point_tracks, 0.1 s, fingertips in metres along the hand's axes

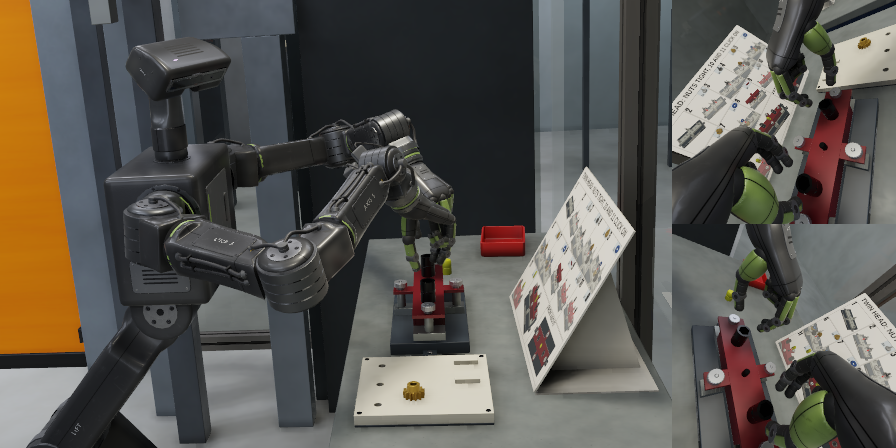R 162 65 1703, 8 95 29, 77 -24 59, 36, tips 15 22 124, 24 72 126, 6 72 125, -10 40 66, -21 39 60. L 177 21 1847, 7 95 29, -65 -17 74, 36, tips 15 -22 124, 24 -72 125, 6 -72 125, -10 -40 66, -21 -39 59. Base. Camera 703, -7 -96 -28
0: (422.3, 194.6, 1.668)
1: (414.5, 263.2, 1.686)
2: (436.6, 255.0, 1.719)
3 thumb: (0.015, 0.022, 0.124)
4 index: (0.024, 0.072, 0.126)
5 middle: (0.006, 0.072, 0.125)
6 ring: (-0.010, 0.040, 0.066)
7 little: (-0.021, 0.039, 0.060)
10: (423.4, 174.0, 1.812)
11: (416.1, 231.3, 1.867)
12: (436.7, 236.5, 1.826)
13 thumb: (0.015, -0.022, 0.124)
14 index: (0.024, -0.072, 0.125)
15 middle: (0.006, -0.072, 0.125)
16 ring: (-0.010, -0.040, 0.066)
17 little: (-0.021, -0.039, 0.059)
base: (0.000, 0.000, 0.000)

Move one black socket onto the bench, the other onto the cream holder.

0: (422.3, 195.4, 1.670)
1: (414.4, 263.9, 1.688)
2: (436.5, 255.7, 1.721)
5 middle: (0.006, 0.071, 0.125)
6 ring: (-0.010, 0.041, 0.065)
10: (422.9, 175.9, 1.809)
11: (415.3, 233.3, 1.863)
12: (435.7, 238.6, 1.822)
